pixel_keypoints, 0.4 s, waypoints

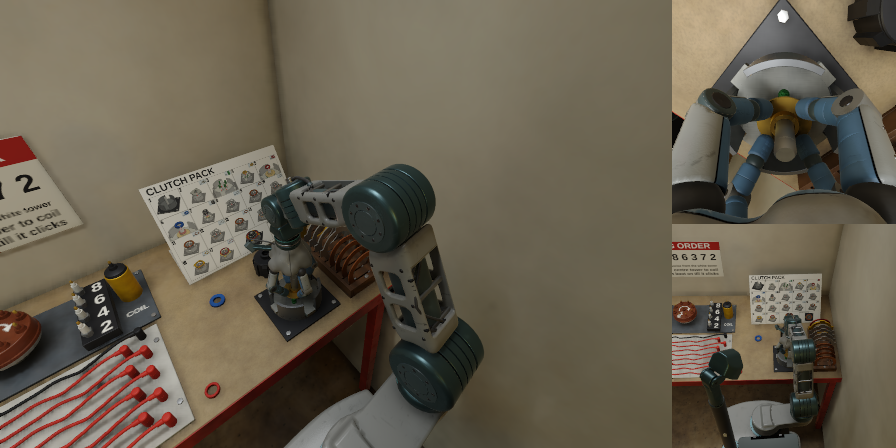R -111 163 793, 0 76 65, 78 -40 48, 40, tips 0 -29 157, 30 0 157, 0 30 158, -30 0 157. Base. Camera 1566, 0 -77 -64

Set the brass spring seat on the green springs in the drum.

R453543501446600496469580505t500493501i508500500m500507500r493500501 B500500500
